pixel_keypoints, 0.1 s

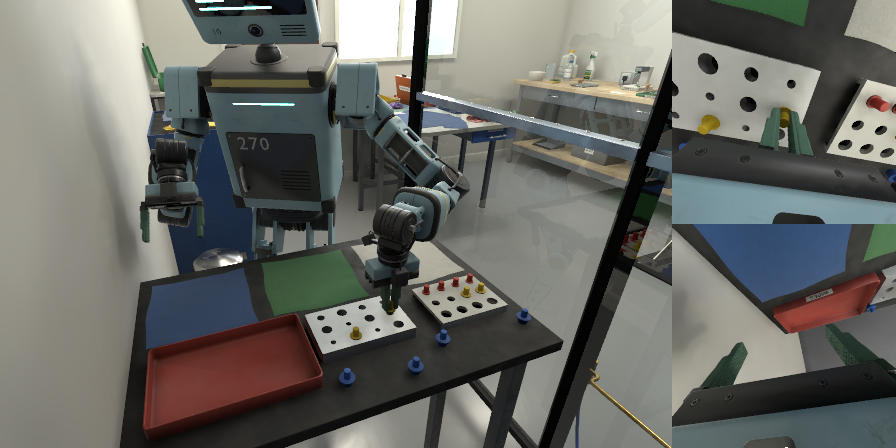R -380 25 916, 12 96 -25, 98 -9 15, 110. L 125 185 906, 2 89 46, 93 -18 31, 12. Base. Camera 629, -2 -89 -45

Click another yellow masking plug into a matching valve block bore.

R337443500 L555556503558619502547623504 B500500500
